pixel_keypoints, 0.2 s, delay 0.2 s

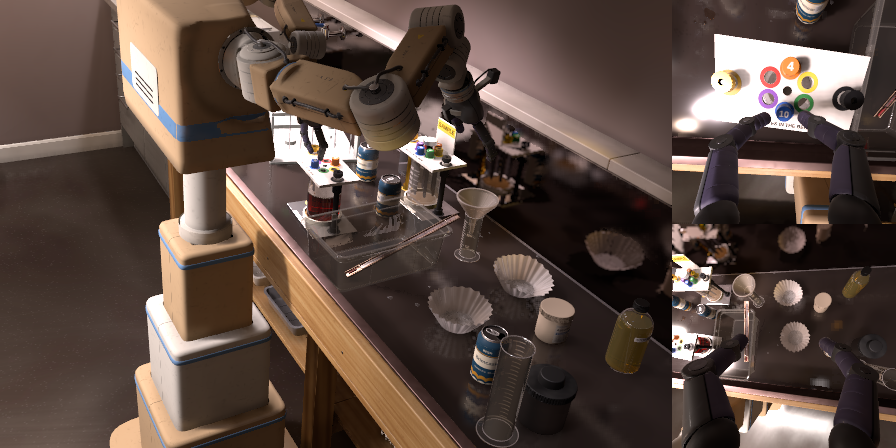R 274 -164 1456, 34 53 78, 48 62 -62, 84, tips 0 -51 146, 0 50 146. L -56 -194 1997, 11 79 60, 55 45 -70, 31, tips 0 24 146, 0 -23 147. Base. Camera 1059, 7 -86 -50

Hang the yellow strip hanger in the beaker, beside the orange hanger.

R624316500620353501654398499t500500500i500500500 L473324502484390499473378502t500501500i500498500 B500500500
